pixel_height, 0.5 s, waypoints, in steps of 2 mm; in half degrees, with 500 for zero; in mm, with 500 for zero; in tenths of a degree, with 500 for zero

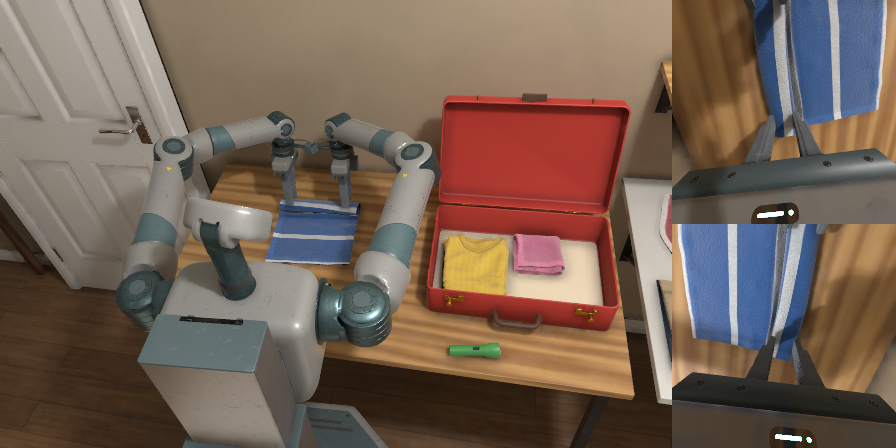R -108 1243 1300, -2 99 -15, 18 15 97, 33. L -287 1242 1335, -3 99 -16, -18 -16 -97, 33. Base. Camera 2050, -8 72 69, 99 11 0

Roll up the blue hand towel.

R346203394485500503500 L292199394485500503500
